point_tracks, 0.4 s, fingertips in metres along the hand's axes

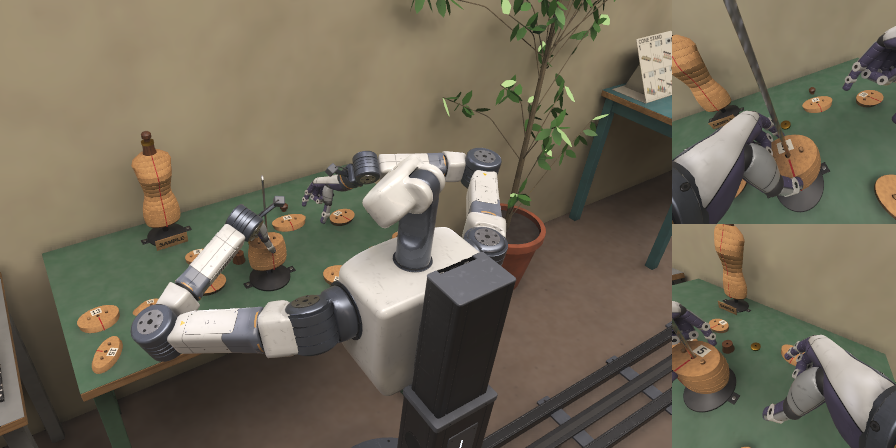R -64 -40 1647, -37 85 36, -59 -52 62, 56, tips 15 -2 125, 15 95 126, 6 43 74, -10 40 66, -21 39 60. L -197 45 1579, 33 59 74, 50 56 -67, 46, tips 15 -5 124, 15 -87 126, 6 -45 63, -10 -43 56, -22 -42 51. Base. Camera 1889, 1 -81 -59
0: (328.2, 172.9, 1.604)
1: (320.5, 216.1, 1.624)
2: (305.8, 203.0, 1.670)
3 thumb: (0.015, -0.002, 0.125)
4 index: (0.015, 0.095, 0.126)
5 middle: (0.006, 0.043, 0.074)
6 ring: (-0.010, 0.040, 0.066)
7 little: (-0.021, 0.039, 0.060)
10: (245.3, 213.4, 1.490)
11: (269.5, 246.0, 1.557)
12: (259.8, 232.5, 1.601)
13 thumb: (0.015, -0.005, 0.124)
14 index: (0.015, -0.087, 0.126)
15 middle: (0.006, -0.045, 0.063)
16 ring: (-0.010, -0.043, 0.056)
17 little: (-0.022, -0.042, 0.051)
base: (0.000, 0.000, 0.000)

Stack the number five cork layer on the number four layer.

0: (349.5, 170.6, 1.676)
1: (343.2, 211.9, 1.696)
2: (327.7, 201.3, 1.735)
3 thumb: (0.015, 0.005, 0.125)
4 index: (0.015, 0.088, 0.126)
5 middle: (0.006, 0.043, 0.073)
7 little: (-0.021, 0.039, 0.059)
10: (243.3, 210.7, 1.482)
11: (268.5, 244.8, 1.545)
12: (257.1, 229.1, 1.596)
13 thumb: (0.015, 0.003, 0.124)
14 index: (0.014, -0.096, 0.125)
15 middle: (0.006, -0.044, 0.068)
16 ring: (-0.010, -0.041, 0.059)
17 little: (-0.022, -0.040, 0.055)
